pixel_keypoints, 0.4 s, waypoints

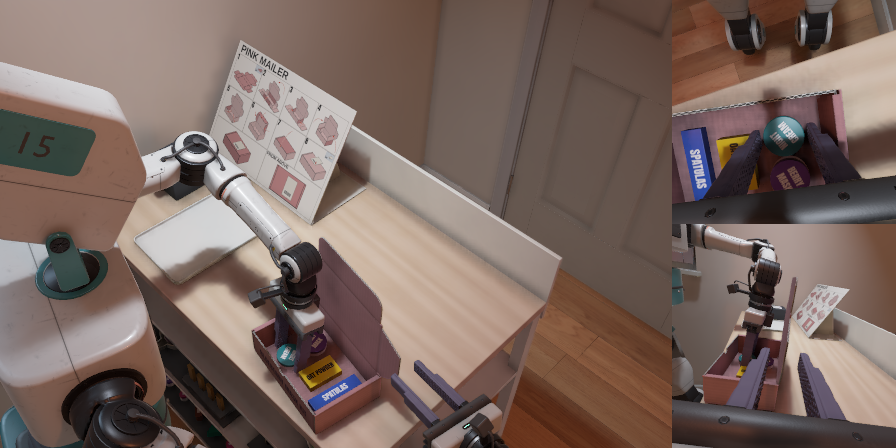R 127 265 1289, -55 -49 68, 83 -39 39, 40. L -93 264 1501, -12 75 65, -56 -59 58, 63. Base. Camera 1274, 0 -70 -71

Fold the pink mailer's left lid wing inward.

R612785506 L458608476443650476463689479 B500500500
